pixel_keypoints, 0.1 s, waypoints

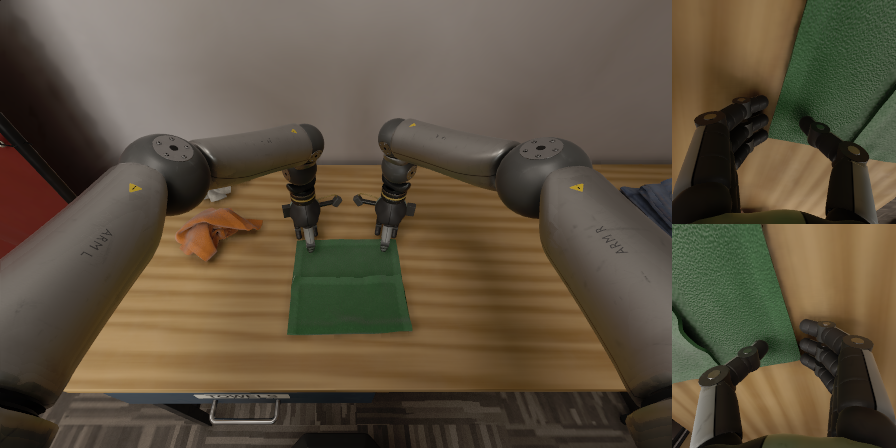R 134 41 817, -2 72 69, 21 -67 71, 36, tips 0 -28 145, 23 26 147, 0 26 146, -23 27 147. L -75 44 817, 2 72 70, 23 67 -70, 36, tips 0 27 145, 23 -26 146, 0 -26 146, -23 -26 146. Base. Head 0 49. Camera 1446, 0 -66 -75

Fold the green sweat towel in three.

R554472502547534498549509505t500500500i500500499m500500500r500500499 L468475504474537500470513507t500500500i500500500m500500500r500500501 B500500500 E500501
